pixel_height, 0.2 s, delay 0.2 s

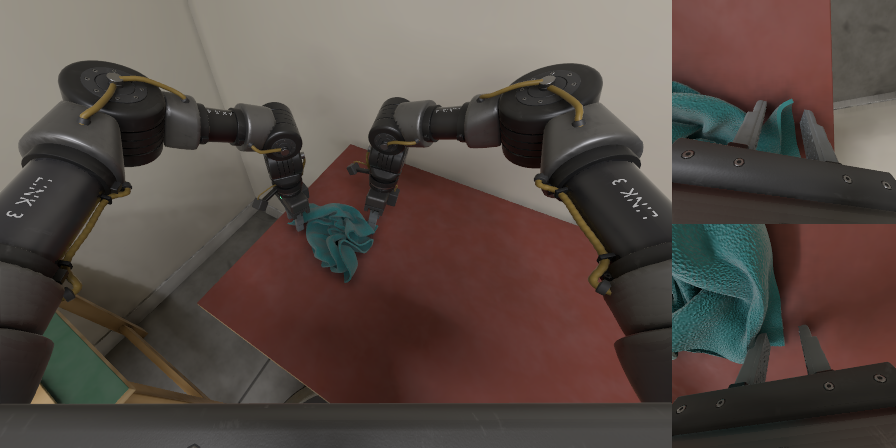R 106 564 457, -5 100 -9, 36 10 93, 36. L -113 566 455, 1 100 -1, -56 1 83, 42. Base. Head 0 52. Camera 578, 0 79 62, 100 0 0

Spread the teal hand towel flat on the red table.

R373219009 L295221006 B500500500
